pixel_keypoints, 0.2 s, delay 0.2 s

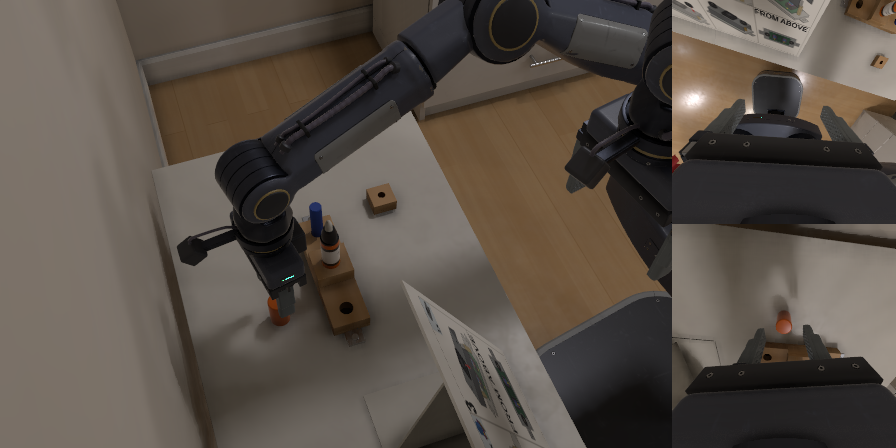R -79 84 1016, 3 58 81, -48 -70 52, 54. L 275 -2 768, 4 58 82, -49 -70 52, 110. Camera 951, -3 -58 -82

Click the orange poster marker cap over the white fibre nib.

R431540528450639530431590521 L815373500736429500825568500
